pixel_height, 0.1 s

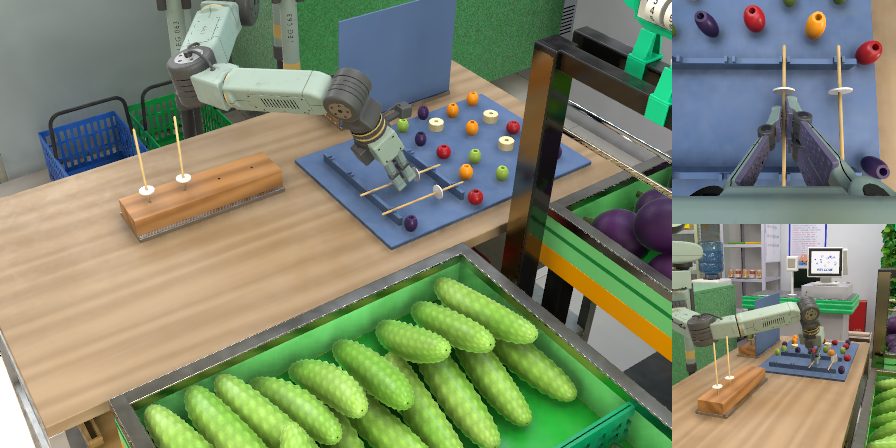R 116 895 1309, 42 87 27, 54 0 -84, 4. Base. Camera 934, -1 61 79, 100 1 0

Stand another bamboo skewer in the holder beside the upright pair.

R400172045500500500496
